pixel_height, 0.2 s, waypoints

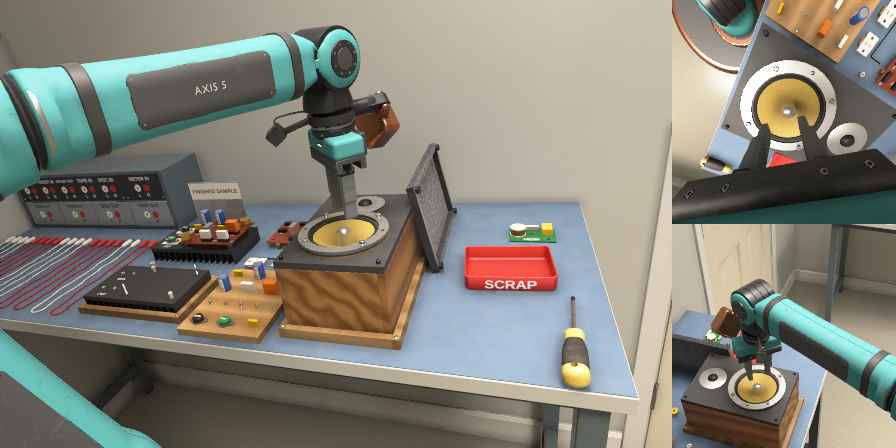R -29 278 670, -1 100 1, -39 -1 92, 38. Camera 476, -6 42 91, 99 15 0

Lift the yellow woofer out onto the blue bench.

R342228153498495499500
